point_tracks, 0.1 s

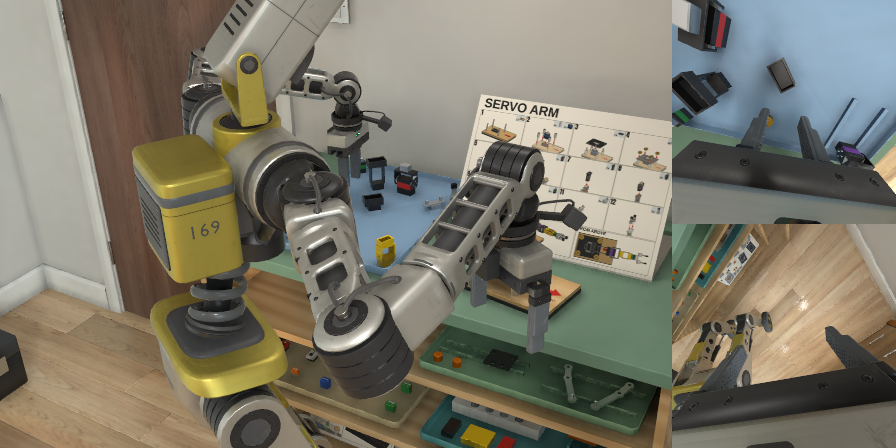R 218 121 1093, 6 88 46, 44 39 -81, 110. L 32 -105 1913, 5 88 46, -47 43 -77, 41. Base. Camera 876, -6 -88 -46
0: (508.1, 235.6, 1.038)
1: (475.5, 294.2, 1.146)
2: (536.7, 343.3, 1.041)
10: (346.9, 126.0, 1.857)
11: (343.1, 181.5, 1.890)
12: (355.5, 170.9, 1.936)
base: (0.000, 0.000, 0.000)

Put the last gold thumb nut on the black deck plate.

0: (508.1, 235.5, 1.038)
1: (475.5, 294.1, 1.146)
2: (536.7, 343.2, 1.041)
10: (339.8, 127.7, 1.887)
11: (337.9, 182.5, 1.918)
12: (346.9, 171.6, 1.968)
